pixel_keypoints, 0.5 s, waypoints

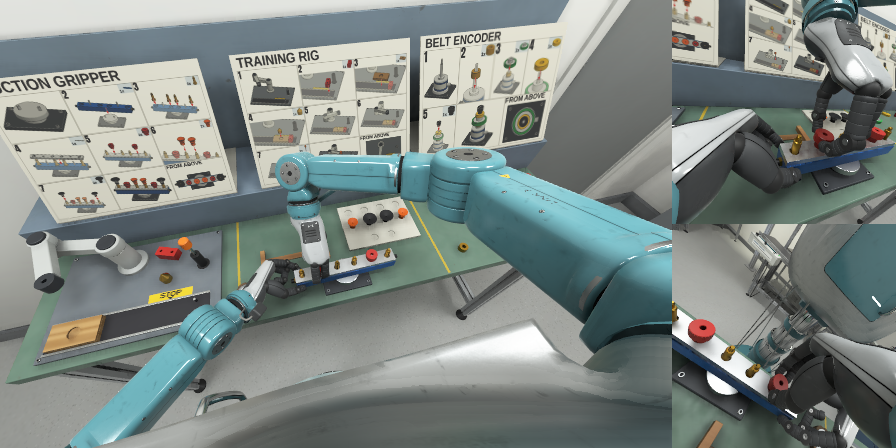R -37 95 582, 1 58 81, 17 80 -57, 20, tips 14 29 124, 21 65 125, 4 65 124. L -86 130 607, 76 20 62, 25 78 -57, 17, tips 15 -25 124, 14 -69 125, 6 -45 63. Base. Head -14 54. Camera 615, 0 -58 -81

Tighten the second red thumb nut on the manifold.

R479519497487556487478567509t503514496i499490497m500498499 L414575499463587506462574492t502465485i507536484m500500500 B499500500 E498499
